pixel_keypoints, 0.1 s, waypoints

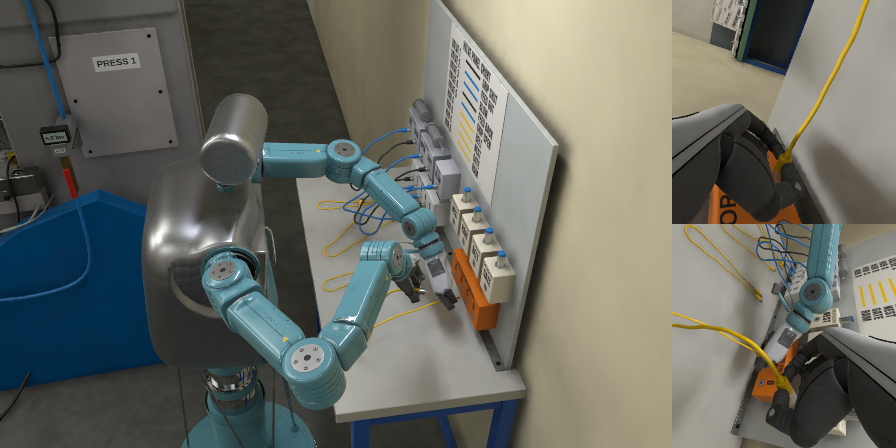R 186 157 1431, 46 76 45, 20 -59 79, 1, tips 17 35 105, 19 58 107, 6 45 63. L 296 201 1657, 46 68 57, -10 -60 79, 1, tips 20 -36 106, 18 -58 107, 7 -45 63. Base. Camera 1245, -2 -79 -61

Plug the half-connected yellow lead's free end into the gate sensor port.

R583560476602616490601609487t502515491i503484489m500500500 L596571500612609502615620498t500491496i502510494m500500500 B500500500
